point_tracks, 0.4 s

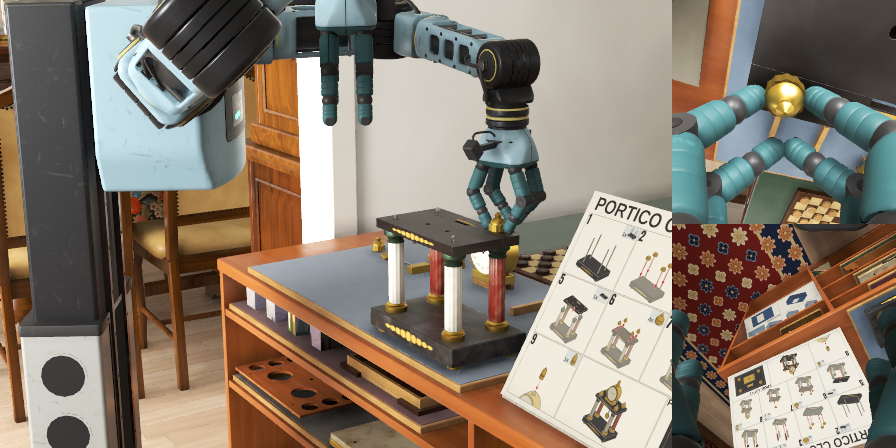R 13 -133 1237, 2 97 25, 1 -25 97, 112, tips 19 -66 131, 19 66 131, -19 66 131, -19 -66 131. L 242 -7 1594, 3 97 25, -71 -16 68, 21, tips 18 19 130, 19 -18 131, -19 -7 127, -19 7 127. Base. Camera 603, -2 -97 -25
0: (344.6, -7.9, 1.207)
1: (346.5, 112.0, 1.173)
2: (346.8, 94.6, 1.301)
3: (0.019, -0.066, 0.131)
4: (0.019, 0.066, 0.131)
5: (-0.019, 0.066, 0.131)
6: (-0.019, -0.066, 0.131)
10: (506.2, 134.9, 1.563)
11: (493.7, 215.9, 1.608)
12: (517.0, 220.4, 1.580)
13: (0.018, 0.019, 0.130)
14: (0.019, -0.018, 0.131)
15: (-0.019, -0.007, 0.127)
16: (-0.019, 0.007, 0.127)
base: (0.000, 0.000, 0.000)

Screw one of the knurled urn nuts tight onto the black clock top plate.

0: (343.7, -7.8, 1.207)
1: (345.6, 112.1, 1.173)
2: (346.0, 94.7, 1.301)
10: (495.3, 133.8, 1.567)
11: (475.6, 217.6, 1.596)
12: (512.2, 216.0, 1.600)
13: (0.018, 0.025, 0.130)
14: (0.019, -0.025, 0.131)
15: (-0.019, -0.022, 0.130)
16: (-0.019, 0.022, 0.130)
